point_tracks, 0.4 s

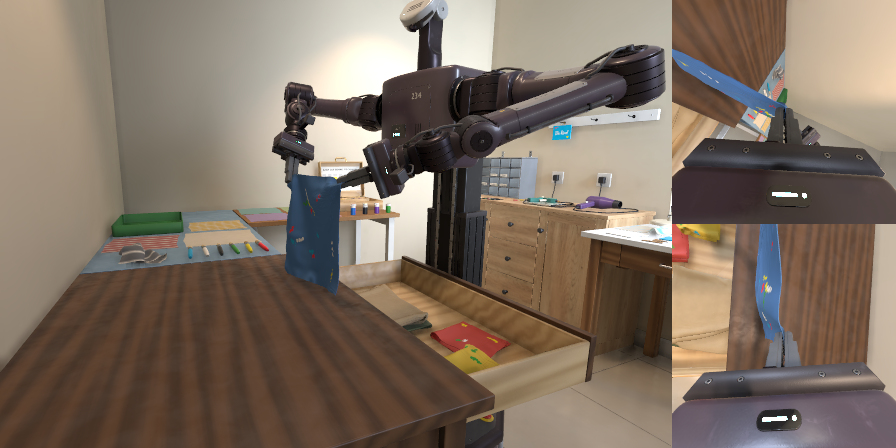R -124 -123 1025, -5 93 -37, -79 -26 -55, 2. L 17 -93 824, -87 23 44, -37 -89 -26, 2. Base. Camera 451, 0 -99 -17
0: (293.6, 140.8, 1.070)
1: (292.9, 179.3, 1.031)
2: (286.0, 176.7, 1.019)
10: (394.1, 164.4, 0.772)
11: (341.0, 176.2, 0.821)
12: (344.6, 185.4, 0.827)
base: (0.000, 0.000, 0.000)

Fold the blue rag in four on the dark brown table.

0: (293.6, 140.8, 1.070)
1: (292.7, 179.2, 1.031)
2: (286.4, 176.8, 1.020)
10: (394.1, 164.3, 0.772)
11: (341.1, 176.4, 0.821)
12: (344.5, 185.0, 0.827)
